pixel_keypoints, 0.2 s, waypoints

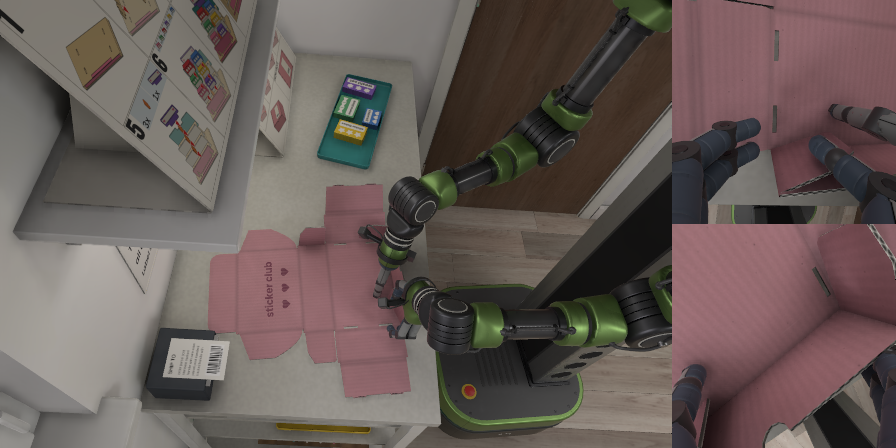R 126 92 1137, 4 34 94, 43 -85 29, 126, tips 0 -77 145, 12 75 146, -12 74 146. L 128 194 1050, -28 39 88, -3 -92 40, 41, tips 0 30 146, 12 -28 146, -12 -28 147. Base. Camera 1823, 7 -55 -83

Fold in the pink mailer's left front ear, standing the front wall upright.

R555542509541598515565520505t500507503i500496501m500499500 L574614465549612471552660468t500501500i500500501m500500500 B500500500
